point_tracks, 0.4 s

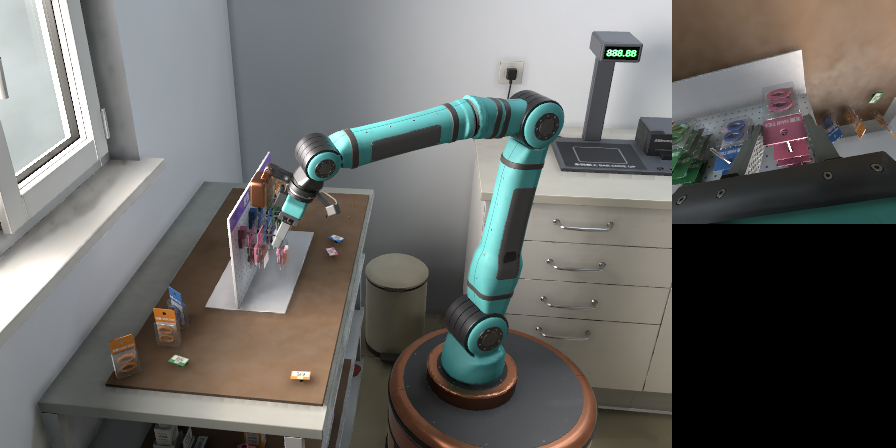R -129 28 1538, -41 77 49, -14 47 -87, 49. Camera 1768, -1 -88 -48
0: (299.0, 194.1, 1.480)
1: (282.6, 227.9, 1.568)
2: (276.2, 242.3, 1.508)

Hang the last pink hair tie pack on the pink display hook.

0: (288.2, 194.0, 1.484)
1: (272.3, 227.9, 1.571)
2: (265.7, 241.9, 1.513)
